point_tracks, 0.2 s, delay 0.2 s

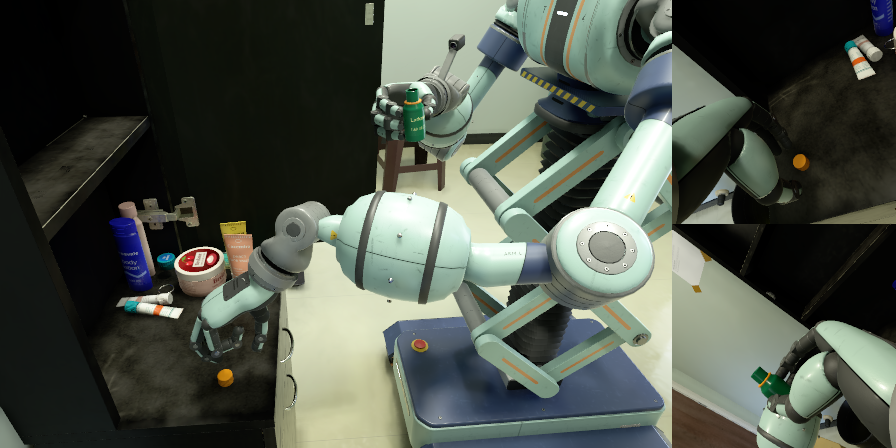R 101 -146 588, 7 52 -85, -100 4 -6, 19, tips 17 30 124, 21 64 124, 4 62 125, -12 59 121. L -141 175 626, 1 86 51, 97 -13 20, 40, tips 15 -20 124, 24 -74 125, 7 -75 125, -10 -40 66. Camera 540, 0 -86 -52
0: (393.8, 90.6, 0.691)
1: (424.9, 113.8, 0.590)
2: (396.4, 114.4, 0.587)
3: (0.017, 0.030, 0.124)
4: (0.021, 0.064, 0.124)
5: (0.004, 0.062, 0.125)
6: (-0.012, 0.059, 0.121)
10: (224.1, 278.9, 0.565)
11: (257.2, 342.1, 0.632)
12: (214.5, 350.0, 0.620)
13: (0.015, -0.020, 0.124)
14: (0.024, -0.074, 0.125)
15: (0.007, -0.075, 0.125)
16: (-0.010, -0.040, 0.066)

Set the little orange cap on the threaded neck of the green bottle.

0: (393.9, 90.6, 0.691)
1: (419.5, 113.8, 0.589)
2: (402.0, 114.2, 0.588)
3: (0.018, 0.059, 0.113)
4: (0.021, 0.050, 0.120)
5: (0.005, 0.051, 0.120)
6: (-0.012, 0.055, 0.119)
10: (222.1, 282.9, 0.567)
11: (254.8, 345.7, 0.634)
12: (212.0, 353.4, 0.622)
13: (0.015, -0.020, 0.125)
15: (0.006, -0.074, 0.125)
16: (-0.010, -0.041, 0.066)
